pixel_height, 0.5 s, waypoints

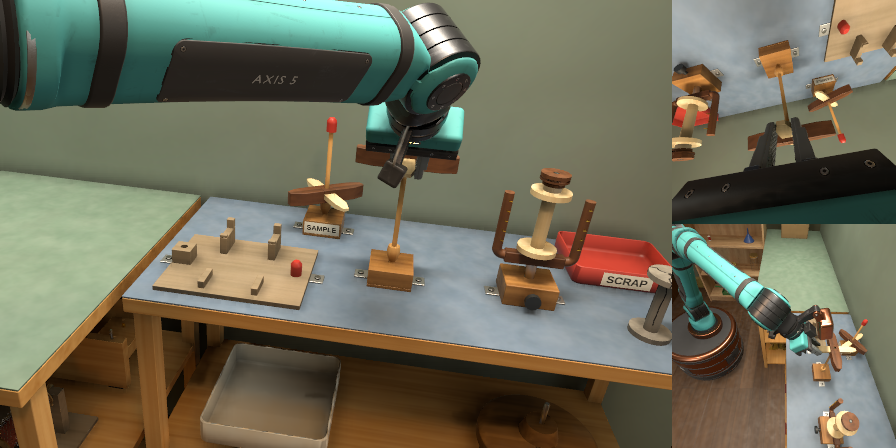R 117 243 709, 10 74 67, -99 1 14, 21. Camera 453, 3 43 90, 100 -8 0

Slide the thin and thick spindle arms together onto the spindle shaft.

R399218134500500500479
